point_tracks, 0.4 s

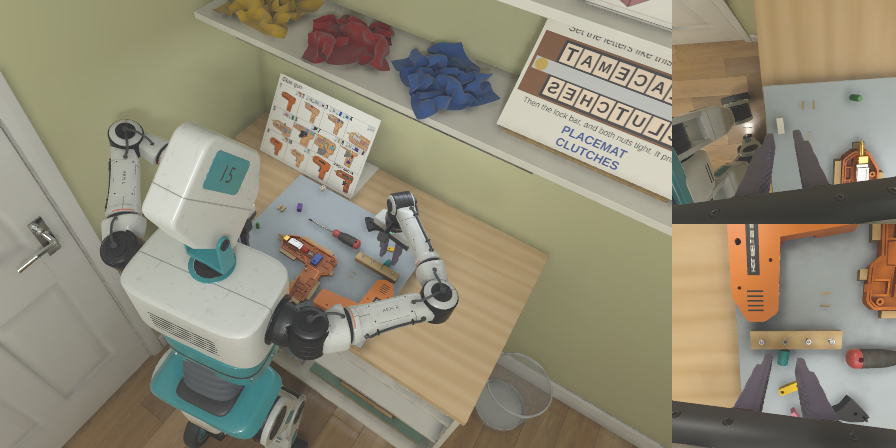R 165 101 1529, -4 61 79, -73 -56 39, 35. L -289 78 1504, -4 61 79, 50 -68 54, 28. Base. Camera 1342, 4 -61 -79
0: (393.2, 232.7, 1.434)
1: (394.8, 260.7, 1.518)
2: (381.2, 250.4, 1.540)
10: (236.0, 224.8, 1.409)
11: (245.4, 242.9, 1.518)
12: (236.0, 254.0, 1.491)
base: (0.000, 0.000, 0.000)

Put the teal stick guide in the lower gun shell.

0: (391.8, 239.5, 1.460)
1: (393.4, 266.7, 1.544)
2: (380.2, 256.4, 1.566)
10: (236.1, 224.8, 1.409)
11: (245.5, 243.0, 1.518)
12: (236.1, 254.1, 1.491)
